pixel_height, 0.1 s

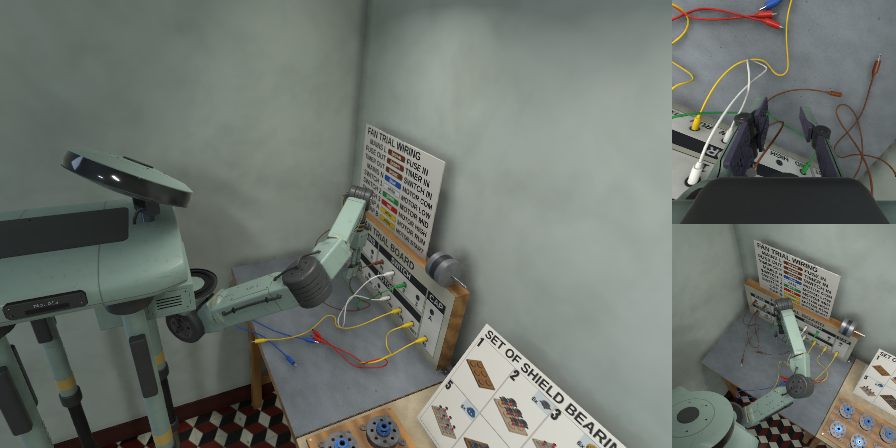R 74 702 1038, -12 99 -10, -79 -3 61, 41. Base. Camera 867, 3 46 89, 100 -7 0

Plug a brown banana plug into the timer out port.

R336267157500541499500 B500500500
